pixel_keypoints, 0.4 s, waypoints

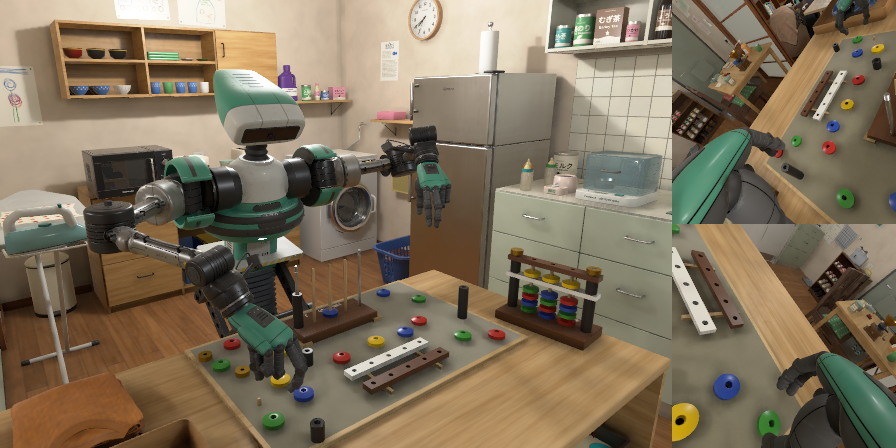R -102 262 810, 2 96 27, 92 9 -39, 50, tips 15 14 124, 24 79 125, 7 80 125, -10 40 66, -21 39 60. L 232 -20 1219, 2 96 27, -11 -27 96, 96, tips 15 12 123, 24 -105 124, 6 -106 125, -10 -40 67, -21 -39 59. Base. Camera 557, -2 -96 -27

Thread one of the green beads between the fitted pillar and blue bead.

R432673486420760485453775487t500500500i500499500r500500500l500500500 L590418500582479500595495500t500500500i499500500l500500500 B500500500
